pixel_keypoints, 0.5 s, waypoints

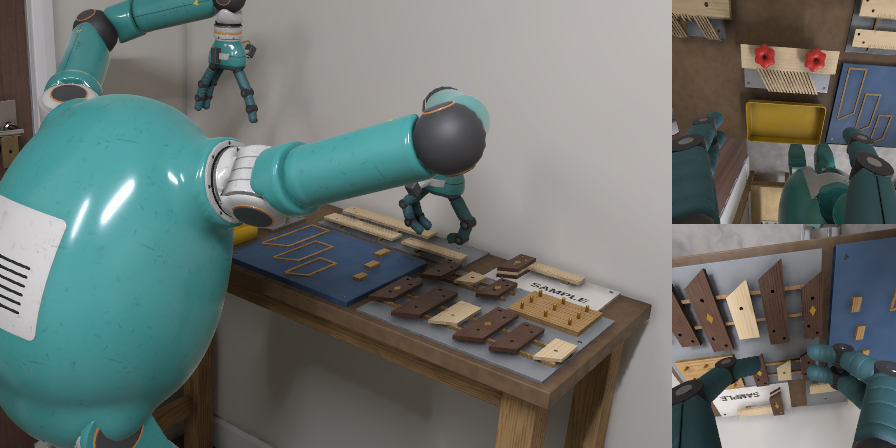R 175 23 1491, 0 89 45, -73 -31 60, 44, tips 0 -31 129, 12 30 130, -12 30 130. L -231 -243 1816, -6 94 34, 79 25 -56, 126, tips 0 75 145, 12 -74 147, -12 -74 147. Base. Camera 640, 5 -94 -34

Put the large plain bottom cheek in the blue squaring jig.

R602430494612538483579522485t500499499i500500500m500500500 L392243500 B500500500
